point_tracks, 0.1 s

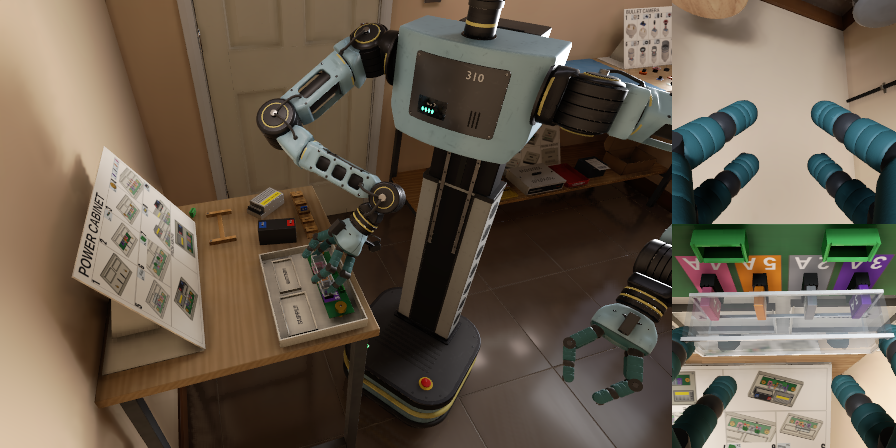R -40 97 915, -67 69 29, 31 61 -73, 101, tips 18 -57 131, 19 61 130, -19 39 133, -19 -39 133. L 383 246 628, -57 82 0, 68 47 -55, 30, tips 19 23 131, 19 -23 131, -19 -24 131, -19 23 131. Base. Camera 733, 2 -77 -64
0: (353.7, 229.8, 0.880)
1: (310.2, 248.7, 0.959)
2: (325.1, 285.8, 0.871)
3: (0.018, -0.057, 0.131)
4: (0.019, 0.061, 0.130)
5: (-0.019, 0.039, 0.133)
6: (-0.019, -0.039, 0.133)
10: (629.0, 319.2, 0.628)
11: (601.6, 394.9, 0.614)
12: (568.1, 372.3, 0.641)
13: (0.019, 0.023, 0.131)
14: (0.019, -0.023, 0.131)
15: (-0.019, -0.024, 0.131)
16: (-0.019, 0.023, 0.131)
base: (0.000, 0.000, 0.000)

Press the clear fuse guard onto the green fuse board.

0: (353.7, 232.1, 0.884)
1: (311.3, 252.8, 0.958)
2: (324.4, 285.4, 0.880)
3: (0.018, -0.039, 0.132)
4: (0.019, 0.033, 0.133)
5: (-0.019, 0.030, 0.132)
6: (-0.019, -0.031, 0.132)
10: (628.9, 319.2, 0.628)
11: (601.5, 395.0, 0.614)
12: (568.1, 372.4, 0.641)
